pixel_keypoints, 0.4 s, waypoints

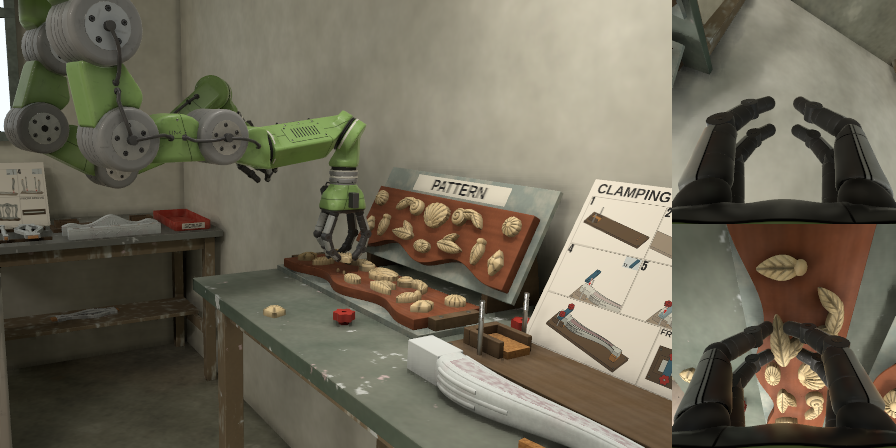R 12 62 1385, -3 99 16, 87 -6 49, 9, tips 19 -18 146, 18 7 146, -18 22 146, -18 -19 146. L -186 -134 1708, 44 72 53, -78 1 62, 19, tips 19 17 147, 18 -18 147, -18 -18 147, -18 17 147. Base. Camera 371, 2 -98 -17

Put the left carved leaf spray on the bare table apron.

R506460500501544502508542499t500514494i500483491m500481493r500515494 L405368499422423501435422498t500501500i500500500m500500500r500500500 B501500500
